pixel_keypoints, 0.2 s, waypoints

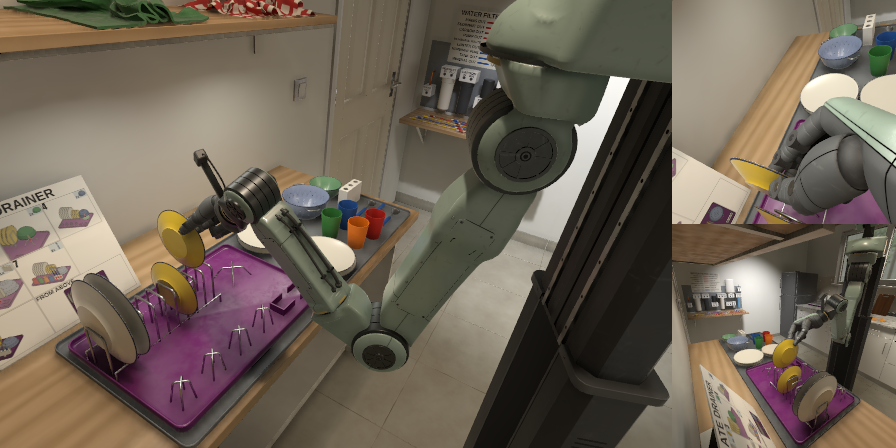R -299 7 847, -84 42 35, 28 -22 94, 0, tips 19 48 149, 30 64 150, 9 65 149, -13 51 67. Base. Camera 726, 9 -85 -52

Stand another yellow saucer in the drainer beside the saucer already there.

R394474494345514490353510497t504528487i497485494m498488494r500500500
